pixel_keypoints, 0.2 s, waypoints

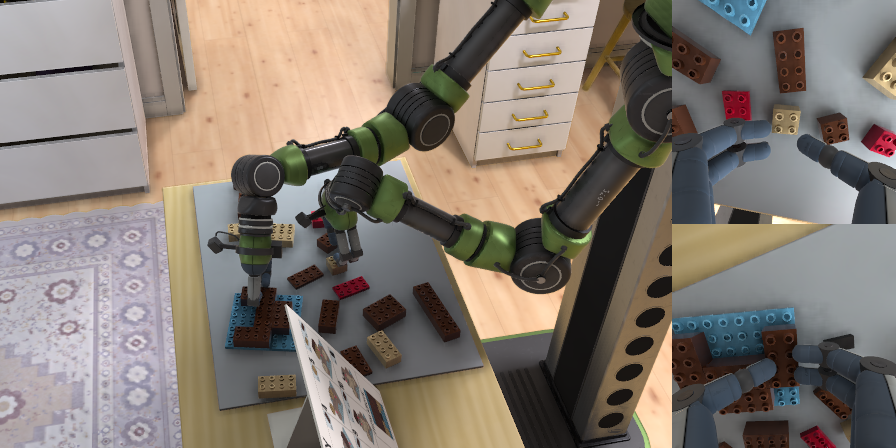R -142 127 1574, -2 72 69, 5 -69 72, 15, tips 0 -16 128, 12 16 130, -12 16 130. L 5 52 1623, 0 73 68, -40 -63 67, 23, tips 0 21 129, 12 -20 131, -12 -19 130. Base. Camera 1200, 0 -73 -68

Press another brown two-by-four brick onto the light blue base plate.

R419540506422613510423601503t500512494i500489496m500491497 L499475504494533505504558503t500500500i500500500m500500500 B500500500
